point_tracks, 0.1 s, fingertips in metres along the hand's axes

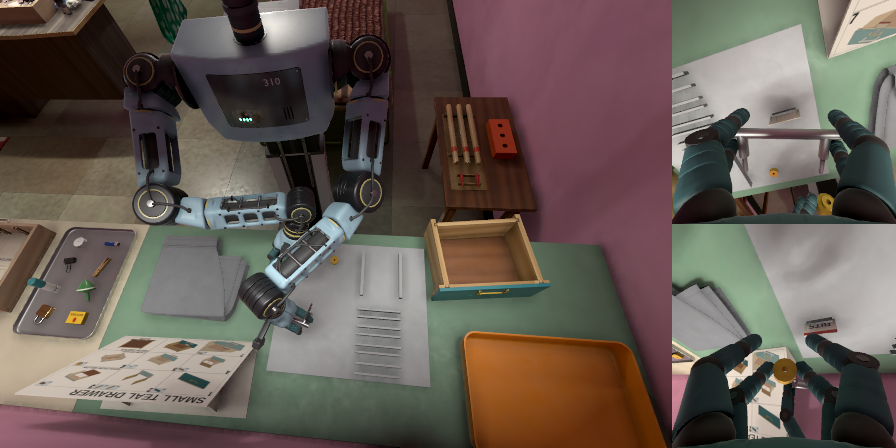R -137 116 830, -26 72 65, 90 42 -11, 45, tips 18 -31 131, 19 30 131, -19 20 134, -19 -18 134. L -130 241 772, 6 47 88, -93 -30 23, 82, tips 19 54 132, 19 -44 134, -19 -60 131, -19 60 130. Base. Camera 947, -6 -47 -88
0: (292.7, 235.0, 0.752)
1: (275.1, 259.9, 0.834)
2: (295.7, 270.1, 0.827)
3 thumb: (0.018, -0.031, 0.131)
4 index: (0.019, 0.030, 0.131)
5 middle: (-0.019, 0.020, 0.134)
6 ring: (-0.019, -0.018, 0.134)
10: (273.3, 306.1, 0.666)
11: (267.2, 309.3, 0.784)
12: (302.5, 324.2, 0.761)
13 thumb: (0.019, 0.054, 0.132)
14 index: (0.019, -0.044, 0.134)
15 middle: (-0.019, -0.060, 0.131)
16 ring: (-0.019, 0.060, 0.130)
base: (0.000, 0.000, 0.000)

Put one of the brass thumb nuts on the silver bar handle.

0: (296.7, 232.8, 0.756)
1: (278.2, 260.2, 0.831)
2: (299.5, 269.1, 0.826)
3 thumb: (0.018, -0.030, 0.130)
5 middle: (-0.019, 0.010, 0.131)
6 ring: (-0.019, -0.008, 0.131)
10: (273.0, 306.2, 0.666)
11: (267.0, 309.3, 0.783)
12: (302.4, 324.3, 0.760)
15 middle: (-0.019, -0.055, 0.132)
16 ring: (-0.019, 0.055, 0.131)
